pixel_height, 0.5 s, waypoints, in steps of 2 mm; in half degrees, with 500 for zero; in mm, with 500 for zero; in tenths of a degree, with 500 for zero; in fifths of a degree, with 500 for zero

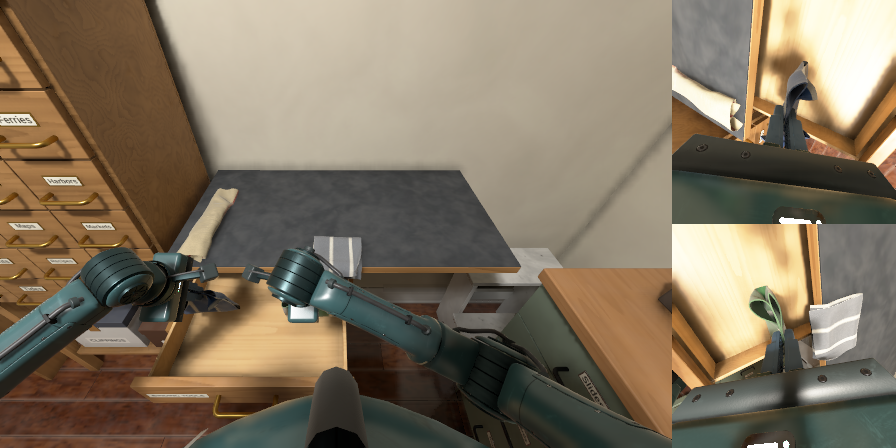R -53 479 316, 0 89 46, 0 -46 89, 5. L -287 478 318, 0 88 47, -1 47 -88, 4. Base. Head 0 42. Camera 1379, 0 67 74, 100 0 0

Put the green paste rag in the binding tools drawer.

R311301433499500500501 L201299433500500500501 B500500500
